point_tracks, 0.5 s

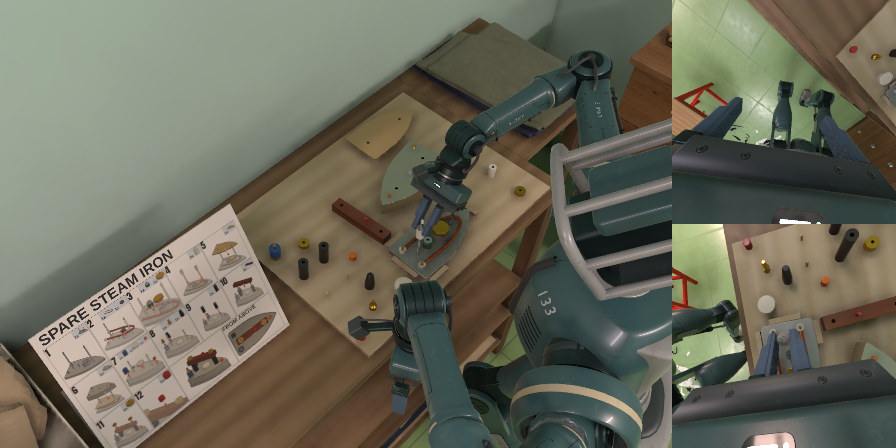R 179 5 1564, -35 81 47, -72 -55 43, 17. L 115 237 1199, 0 61 79, 30 -76 58, 110. Base. Camera 1361, 0 -61 -79
0: (445.3, 176.8, 1.508)
1: (428.0, 230.5, 1.557)
2: (414.5, 220.7, 1.572)
10: (413.9, 335.0, 1.104)
11: (417.3, 337.6, 1.237)
12: (396.9, 408.9, 1.161)
base: (0.000, 0.000, 0.000)

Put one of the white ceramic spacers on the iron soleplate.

0: (441.9, 195.8, 1.556)
1: (424.3, 246.6, 1.605)
2: (412.8, 238.0, 1.619)
10: (413.7, 334.9, 1.104)
11: (417.1, 337.5, 1.237)
12: (396.8, 408.8, 1.161)
